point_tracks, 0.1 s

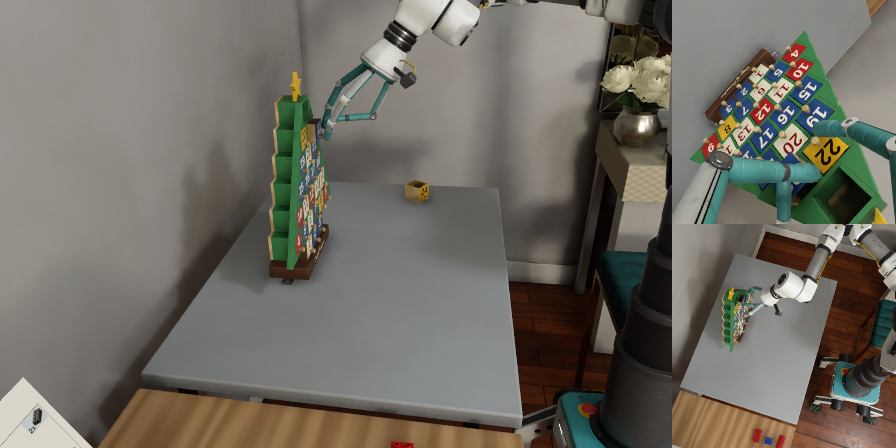R -1 -179 1128, -54 76 36, -84 -46 -30, 57, tips 0 30 179, 33 19 200, -33 19 200. Camera 653, -5 -88 -47
0: (368.8, 81.3, 1.084)
1: (350.6, 142.3, 1.139)
2: (318.0, 122.6, 1.116)
3: (0.000, 0.030, 0.179)
4: (0.033, 0.019, 0.200)
5: (-0.033, 0.019, 0.200)

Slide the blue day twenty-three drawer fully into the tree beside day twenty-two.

0: (360.5, 81.8, 1.085)
1: (342.6, 142.9, 1.140)
2: (309.9, 123.2, 1.116)
3: (0.000, 0.029, 0.180)
